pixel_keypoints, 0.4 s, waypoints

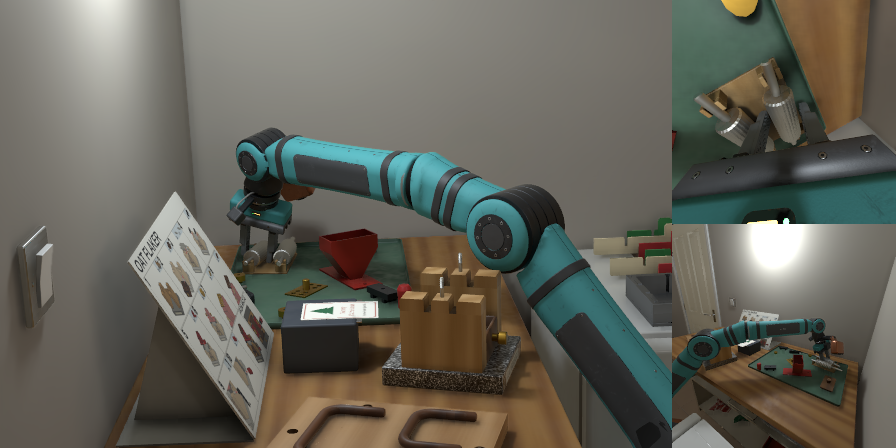R -152 54 2178, -10 81 58, -95 -25 20, 42. Base. Camera 616, -5 -97 -25

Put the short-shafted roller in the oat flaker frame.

R425465500428543501414537499 B500500500
